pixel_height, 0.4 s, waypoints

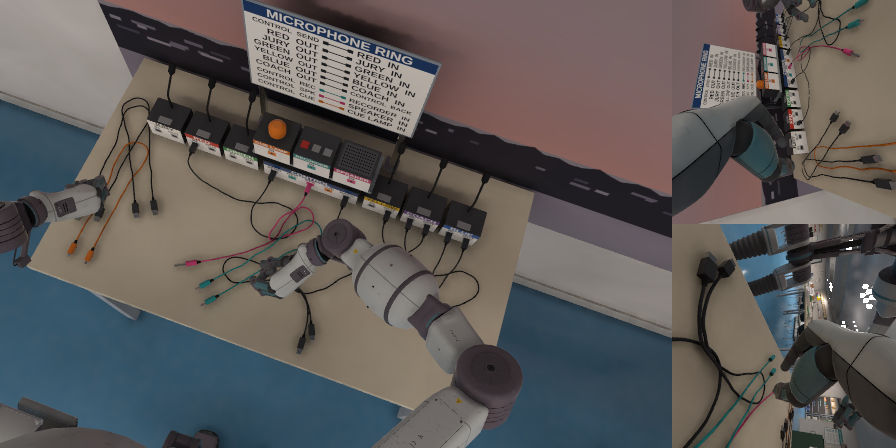R -89 1391 366, -66 68 32, -51 -10 -85, 12, tips 21 35 153, 24 81 155, 9 54 93. L -486 1265 533, -13 70 71, -98 1 -19, 12, tips 21 -35 154, 23 -81 155, 8 -54 93. Base. Camera 1477, 7 94 34, 100 -7 0

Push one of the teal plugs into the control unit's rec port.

R228284084502449506501t499499501i500500500m500500499 L086185211500500500501t500500500i500500500m500500500
